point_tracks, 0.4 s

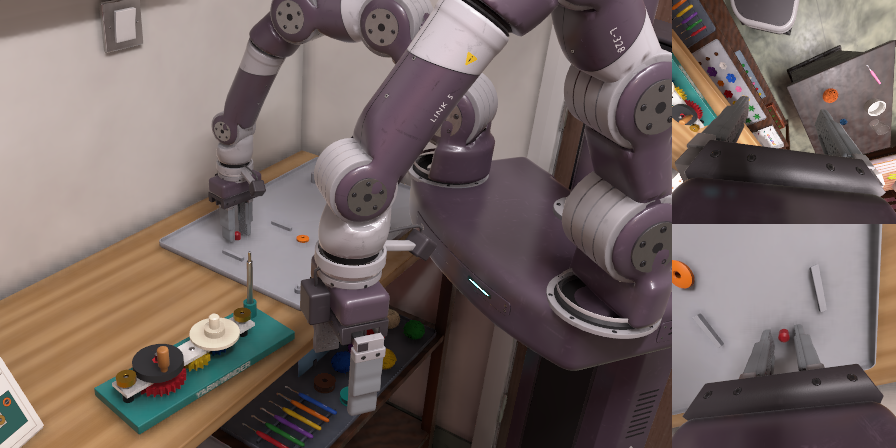R -198 14 1444, -4 88 48, -70 32 -64, 30. L 8 155 773, -4 87 48, 36 47 -81, 94. Base. Camera 743, 5 -87 -48
0: (234.3, 175.3, 1.386)
1: (245.6, 225.7, 1.460)
2: (225.7, 233.9, 1.428)
10: (348.2, 273.9, 0.715)
11: (362.8, 403.7, 0.727)
12: (323.9, 336.5, 0.819)
base: (0.000, 0.000, 0.000)

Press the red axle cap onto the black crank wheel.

0: (234.4, 176.5, 1.387)
1: (239.8, 229.2, 1.452)
2: (231.8, 232.6, 1.439)
10: (349.0, 274.2, 0.715)
11: (363.4, 404.0, 0.727)
12: (324.4, 336.7, 0.819)
